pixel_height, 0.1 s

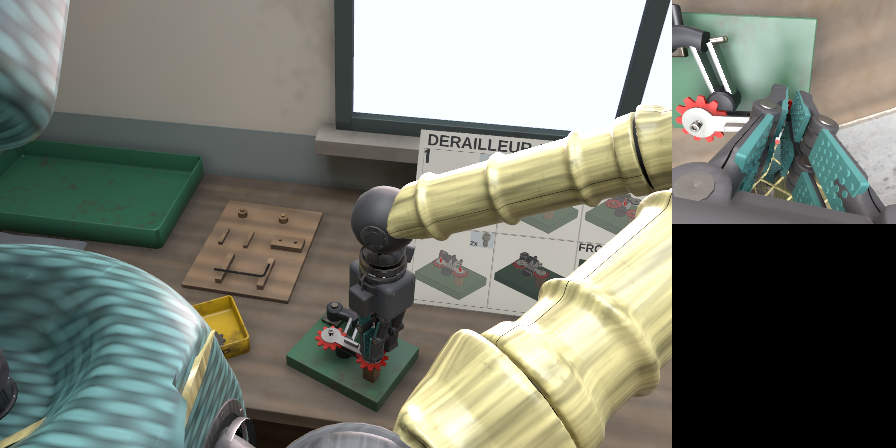R 57 802 729, 0 100 0, 67 0 -75, 7. Camera 897, -1 62 78, 100 1 0

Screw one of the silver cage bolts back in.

R380343095499539499493
